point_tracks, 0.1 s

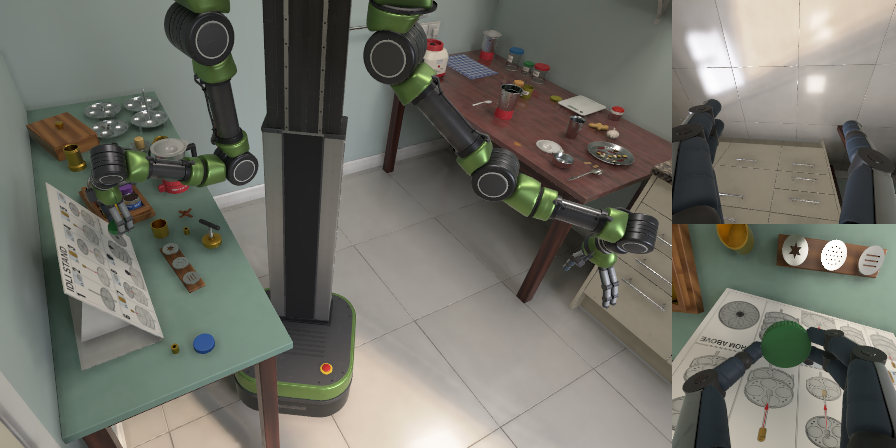R -590 0 1220, -6 76 65, 77 45 -46, 43, tips 0 -29 144, 12 31 146, -12 31 146. L 683 161 1230, 7 79 61, -37 -54 75, 126, tips 0 75 145, 12 -74 147, -12 -74 147. Base. Camera 1012, 6 -75 -66
0: (104.0, 186.9, 1.142)
1: (110.0, 217.7, 1.235)
2: (122.8, 228.2, 1.206)
3: (0.000, -0.029, 0.144)
4: (0.012, 0.031, 0.146)
5: (-0.012, 0.031, 0.146)
10: (598.9, 248.7, 1.157)
11: (565.9, 265.7, 1.285)
12: (608.4, 300.2, 1.175)
13: (0.000, 0.075, 0.145)
14: (0.012, -0.074, 0.147)
15: (-0.012, -0.074, 0.147)
base: (0.000, 0.000, 0.000)

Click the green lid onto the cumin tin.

0: (94.4, 170.9, 1.182)
1: (103.6, 202.1, 1.274)
2: (109.9, 211.0, 1.248)
3: (0.000, -0.004, 0.136)
4: (0.012, 0.009, 0.140)
5: (-0.012, 0.007, 0.140)
10: (598.9, 248.7, 1.157)
11: (565.9, 265.6, 1.285)
12: (608.4, 300.2, 1.175)
